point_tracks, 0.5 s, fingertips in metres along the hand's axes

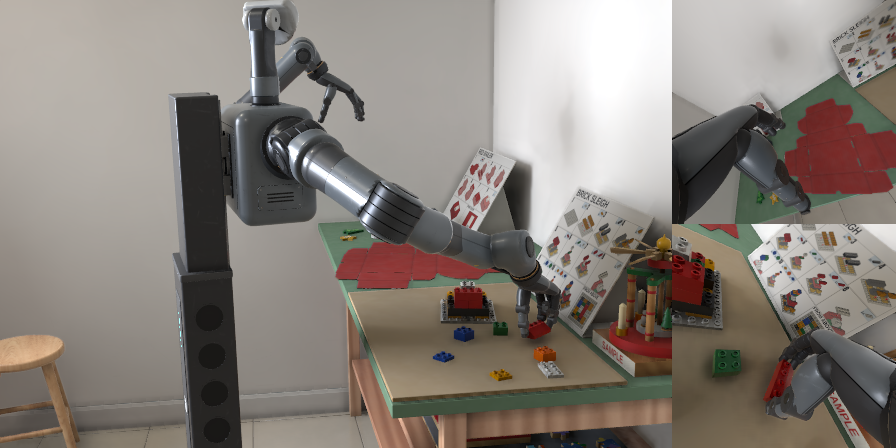R 430 220 1734, 4 98 20, 74 -16 65, 57, tips 16 9 124, 27 82 125, 6 83 124, -13 40 61. L 15 -309 2332, 3 98 21, -96 9 -26, 96, tips 17 13 122, 29 -106 123, 6 -107 125, -18 -107 121. Base. Camera 629, -3 -98 -21
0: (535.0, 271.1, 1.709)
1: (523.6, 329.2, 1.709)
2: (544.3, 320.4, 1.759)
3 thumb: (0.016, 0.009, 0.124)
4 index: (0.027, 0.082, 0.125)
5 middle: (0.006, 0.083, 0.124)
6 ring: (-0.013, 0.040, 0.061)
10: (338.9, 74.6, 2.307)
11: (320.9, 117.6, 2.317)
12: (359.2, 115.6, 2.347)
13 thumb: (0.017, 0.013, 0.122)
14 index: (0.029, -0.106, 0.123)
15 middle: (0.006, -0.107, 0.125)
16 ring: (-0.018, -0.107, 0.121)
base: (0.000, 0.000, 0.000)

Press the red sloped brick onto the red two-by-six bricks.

0: (511.7, 238.1, 1.766)
1: (499.7, 292.6, 1.778)
2: (522.1, 288.3, 1.804)
3 thumb: (0.021, 0.053, 0.112)
4 index: (0.025, 0.058, 0.121)
5 middle: (0.006, 0.060, 0.118)
6 ring: (-0.013, 0.041, 0.058)
10: (338.8, 74.7, 2.308)
11: (320.8, 117.6, 2.317)
12: (359.1, 115.6, 2.347)
